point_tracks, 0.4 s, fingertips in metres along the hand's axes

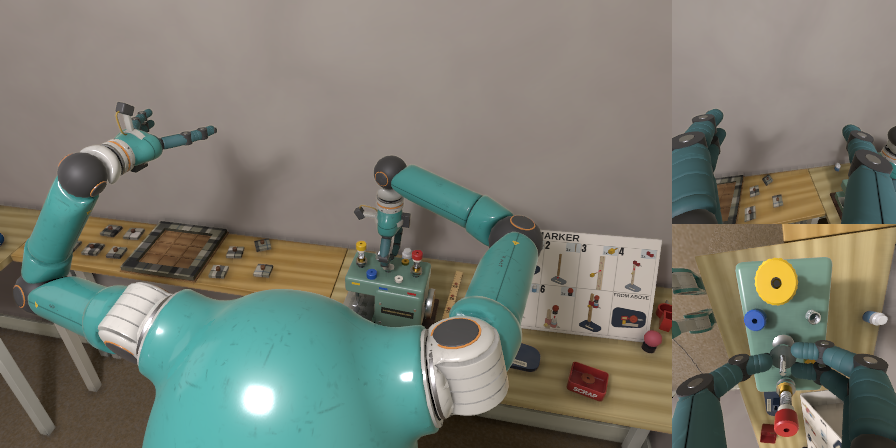R 126 81 1223, 4 81 58, 30 -56 77, 17, tips 0 -20 130, 12 15 130, -12 14 130. L -311 -193 1001, 40 -49 77, 91 22 -34, 126, tips 0 75 145, 12 -74 147, -12 -74 147. Base. Camera 985, -4 -81 -59
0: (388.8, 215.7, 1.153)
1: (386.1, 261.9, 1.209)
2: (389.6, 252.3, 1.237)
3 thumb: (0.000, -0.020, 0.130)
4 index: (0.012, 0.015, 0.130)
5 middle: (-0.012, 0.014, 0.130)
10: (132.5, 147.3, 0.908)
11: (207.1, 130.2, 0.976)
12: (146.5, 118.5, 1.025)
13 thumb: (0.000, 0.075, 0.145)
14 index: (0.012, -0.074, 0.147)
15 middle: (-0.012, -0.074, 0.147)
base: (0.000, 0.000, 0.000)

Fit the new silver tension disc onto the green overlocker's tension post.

0: (388.6, 223.7, 1.166)
1: (386.7, 267.0, 1.227)
2: (388.7, 261.1, 1.244)
3 thumb: (0.000, -0.017, 0.128)
4 index: (0.012, 0.013, 0.129)
5 middle: (-0.012, 0.011, 0.129)
10: (132.4, 147.5, 0.908)
11: (207.0, 130.3, 0.976)
12: (146.4, 118.6, 1.025)
